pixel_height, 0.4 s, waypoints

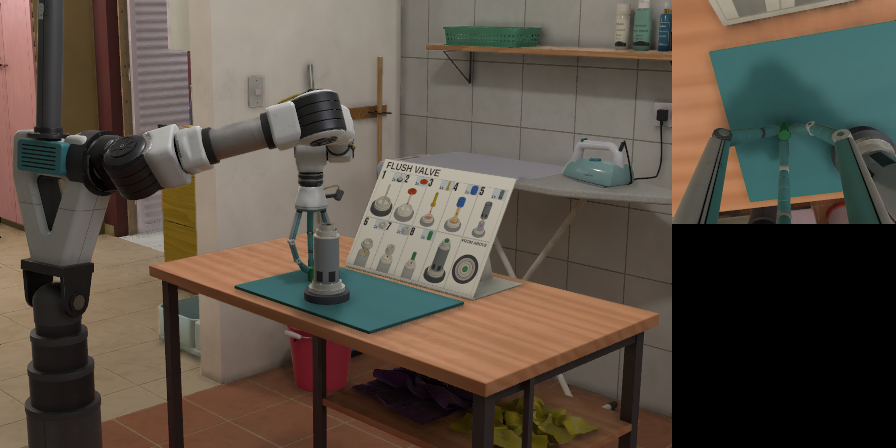R -61 627 2317, 0 100 0, 7 0 -100, 14, tips 0 -13 199, 12 7 199, -11 7 199. Base. Camera 671, 0 22 98, 100 0 0

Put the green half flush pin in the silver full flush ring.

R311265048500500500486t500511496i486492494m514492495 B500500500
